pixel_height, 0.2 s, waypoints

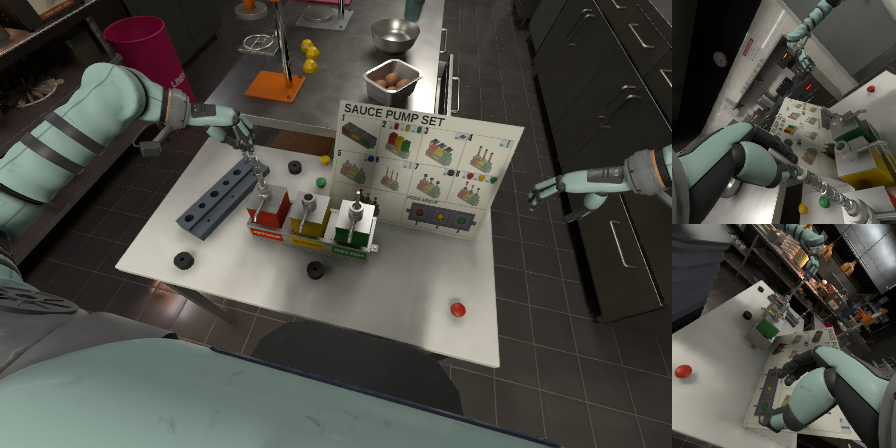R 394 416 287, 0 100 0, -88 0 48, 44, tips 12 11 105, 18 67 106, 3 67 106. L -185 385 428, 31 94 12, -91 33 -25, 0, tips 13 -35 104, 21 -48 106, 6 -45 105. Base. Head 14 57. Camera 703, 0 85 53, 100 0 0

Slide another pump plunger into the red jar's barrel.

R551210287500500500501t500500500i500500500m500500500 L245148311500500500500t501489496i498507497m500502499 B500500500 E499500
